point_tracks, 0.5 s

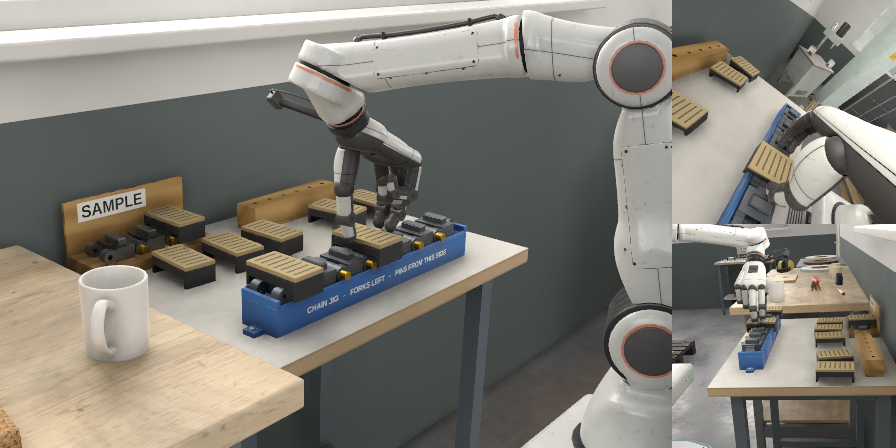R 52 0 1368, -2 95 31, 67 -21 71, 66, tips 21 23 177, 33 110 178, 9 111 178, -14 58 91, -31 56 82. Base. Camera 538, 2 -95 -32
0: (369.7, 150.5, 1.331)
1: (349.5, 228.9, 1.337)
2: (383.7, 217.5, 1.398)
3: (0.021, 0.023, 0.177)
4: (0.033, 0.110, 0.178)
5: (0.009, 0.111, 0.178)
6: (-0.014, 0.058, 0.091)
7: (-0.031, 0.056, 0.082)
base: (0.000, 0.000, 0.000)

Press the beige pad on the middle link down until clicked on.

0: (369.4, 143.4, 1.325)
1: (356.4, 219.8, 1.344)
2: (376.7, 213.2, 1.380)
3: (0.021, 0.041, 0.177)
4: (0.033, 0.093, 0.178)
5: (0.009, 0.094, 0.178)
6: (-0.014, 0.057, 0.094)
7: (-0.030, 0.055, 0.085)
